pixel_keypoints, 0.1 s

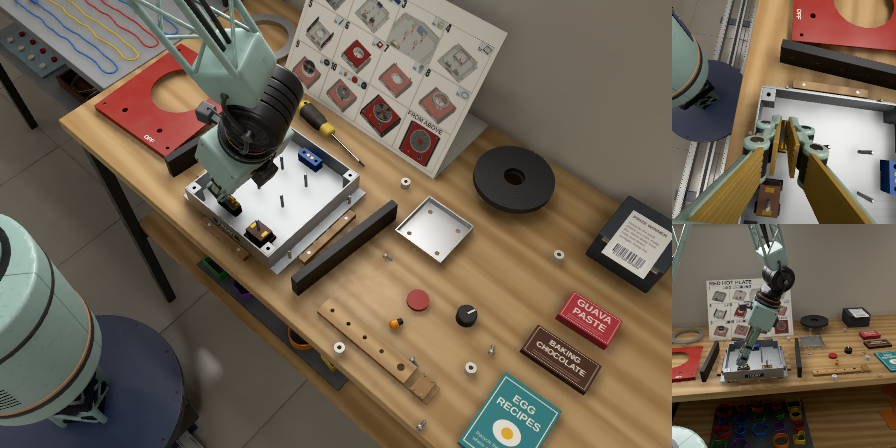R -201 -67 1084, -32 25 91, 67 -62 40, 8. Base. Camera 947, 0 -55 -84

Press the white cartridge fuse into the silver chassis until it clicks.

R399408500384448502392438498 B500500500
